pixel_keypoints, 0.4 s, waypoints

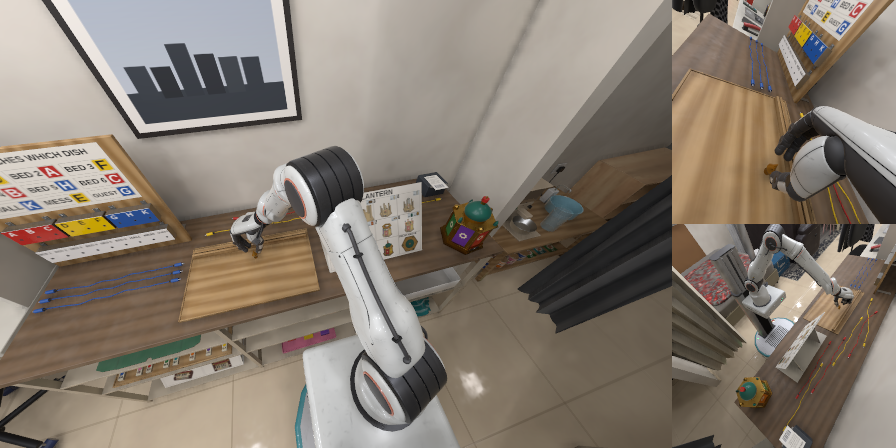R -341 98 913, -4 67 75, -96 -23 15, 29, tips 21 41 177, 33 92 178, 9 92 178, -14 57 94, -30 56 85. Base. Head -15 48. Camera 1596, 0 -67 -74

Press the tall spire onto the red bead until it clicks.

R410514525421541524414539522t500507500i500491500m500492500r500500500l501500499 E500500
